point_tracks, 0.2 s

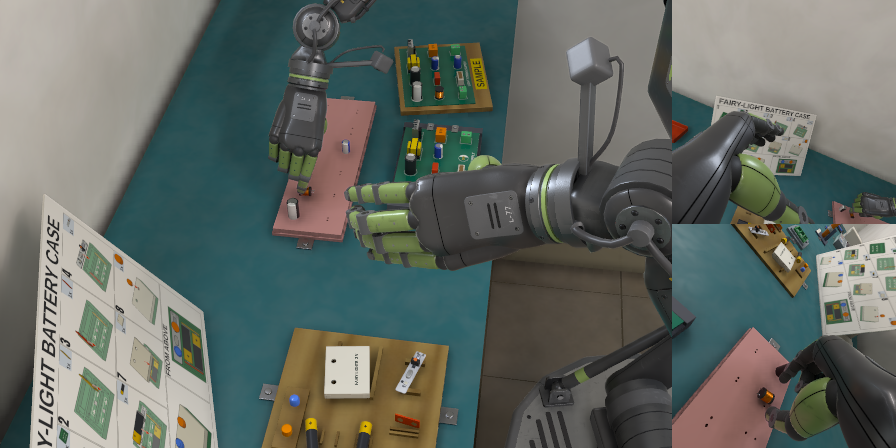R -48 -74 1443, -11 69 72, -13 70 -70, 18, tips 15 23 125, 15 70 126, 7 43 74, -10 40 66, -21 40 59. L 73 -35 820, -24 -17 96, 94 -28 19, 96, tips 15 12 123, 21 -106 124, 4 -106 125, -13 -107 122, -28 -104 102. Base. Camera 1022, -5 -70 -71
0: (310.9, 113.6, 1.358)
1: (305.2, 166.3, 1.457)
2: (301.4, 183.1, 1.430)
3: (0.015, 0.023, 0.125)
4: (0.015, 0.070, 0.126)
5: (0.007, 0.043, 0.074)
6: (-0.010, 0.040, 0.066)
7: (-0.021, 0.040, 0.059)
10: (473.3, 202.3, 0.705)
11: (481.2, 164.3, 0.831)
12: (356.9, 200.4, 0.808)
13: (0.015, 0.012, 0.123)
14: (0.021, -0.106, 0.124)
15: (0.004, -0.106, 0.125)
16: (-0.013, -0.107, 0.122)
17: (-0.028, -0.104, 0.102)
base: (0.000, 0.000, 0.000)

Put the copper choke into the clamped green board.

0: (311.4, 114.3, 1.358)
1: (305.5, 167.0, 1.457)
2: (302.0, 183.8, 1.430)
5: (0.006, 0.043, 0.073)
10: (473.4, 202.2, 0.705)
11: (481.4, 164.2, 0.831)
12: (357.1, 200.3, 0.809)
